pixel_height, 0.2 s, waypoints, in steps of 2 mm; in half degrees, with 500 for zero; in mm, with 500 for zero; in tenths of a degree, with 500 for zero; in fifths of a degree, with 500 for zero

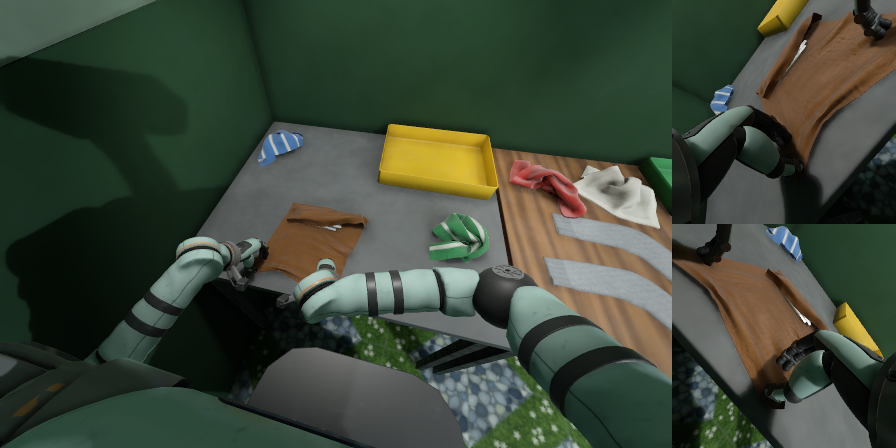R -40 589 242, 0 100 0, 11 0 99, 30, tips 12 17 105, 18 59 106, 4 59 105. L -221 590 301, 0 100 0, -38 0 -92, 29, tips 12 -17 105, 18 -59 105, 4 -58 105. Base. Head 14 49. Camera 1382, -2 81 58, 100 2 0

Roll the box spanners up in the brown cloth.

R325281396500500500496t501503500i500495500m500496500 L258261395500500500497t500496500i500503500m500504500 B500500500 E499500
